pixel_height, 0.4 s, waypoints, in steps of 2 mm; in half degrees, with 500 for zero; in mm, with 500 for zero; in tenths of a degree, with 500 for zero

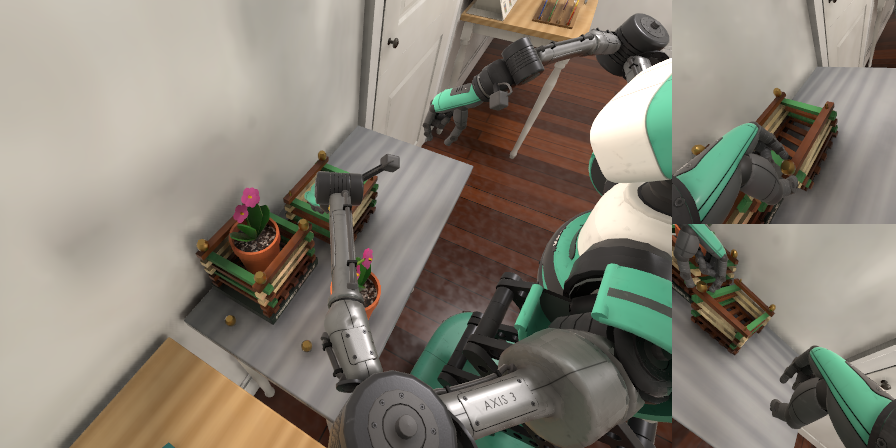R 240 510 650, 0 100 0, -91 0 40, 15, tips 15 26 124, 15 68 126, 6 43 74, -10 40 66, -22 39 60. L 12 569 471, 21 98 5, 44 -5 -90, 15, tips 15 -25 124, 16 -68 126, 7 -43 71, -10 -41 62, -21 -39 57. Base. Camera 1514, 0 79 61, 100 0 0

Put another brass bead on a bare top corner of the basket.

R438137502500500500501t500500500i500500500m500500500r500500499l500500500 L341208481t500501500i500500500m500499503r500500503l500500502 B500501500
